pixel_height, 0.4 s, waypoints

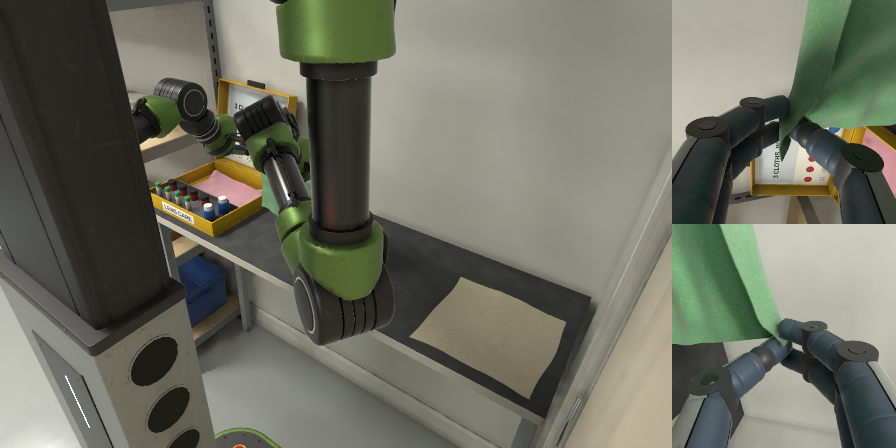R -1 401 877, 56 27 78, 16 -96 22, 0, tips 0 -3 146, 12 4 148, -12 3 146. L -173 404 1002, 57 28 78, -17 96 -22, 0, tips 0 5 146, 12 -4 146, -12 -6 148. Base. Camera 718, 1 54 84, 100 -2 0

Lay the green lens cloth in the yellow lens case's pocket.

R330155316500500500501t500517491i500484492m500490495 L256133312500500499500t500481490i500512494m500517492 B506577499
